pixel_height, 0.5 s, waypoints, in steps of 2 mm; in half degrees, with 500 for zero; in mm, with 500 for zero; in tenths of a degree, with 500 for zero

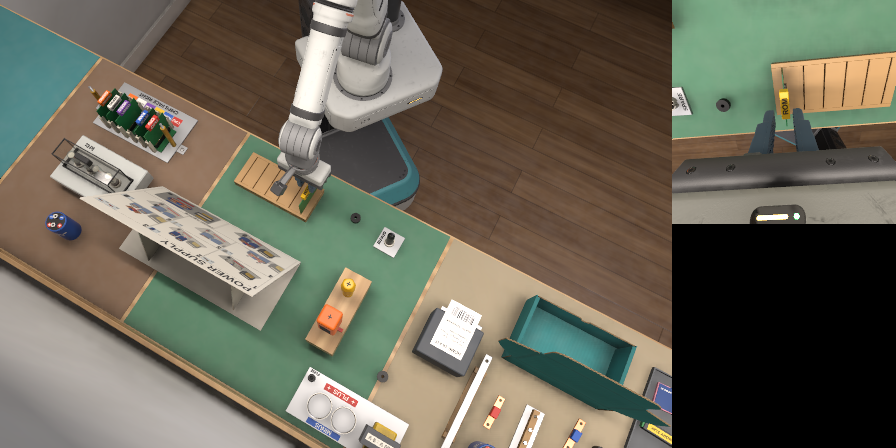R -71 1128 467, 0 100 -1, -87 1 49, 21. Base. Camera 2080, 0 95 31, 100 0 0

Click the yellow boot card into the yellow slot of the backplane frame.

R307190455501500500500 B500500500
